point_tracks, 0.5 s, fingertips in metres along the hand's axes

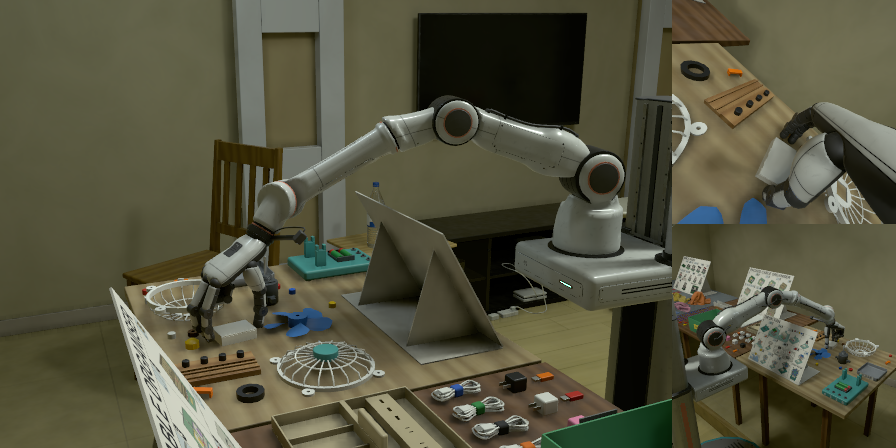R -222 220 1523, 0 97 26, -85 14 -50, 95, tips 21 8 176, 33 125 178, 9 124 178, -14 57 94, -31 55 84. Base. Camera 631, -1 -97 -26
0: (230.0, 271.9, 1.492)
1: (256.5, 319.2, 1.552)
2: (207.2, 330.3, 1.494)
3 thumb: (0.021, 0.008, 0.176)
4 index: (0.033, 0.125, 0.178)
5 middle: (0.009, 0.124, 0.178)
6 ring: (-0.014, 0.057, 0.094)
7 little: (-0.031, 0.055, 0.084)
base: (0.000, 0.000, 0.000)

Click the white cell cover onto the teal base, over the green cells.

0: (230.0, 272.4, 1.492)
1: (254.7, 320.1, 1.549)
2: (209.3, 330.2, 1.497)
3 thumb: (0.021, 0.014, 0.176)
4 index: (0.033, 0.121, 0.178)
5 middle: (0.009, 0.119, 0.178)
6 ring: (-0.015, 0.057, 0.094)
7 little: (-0.030, 0.056, 0.084)
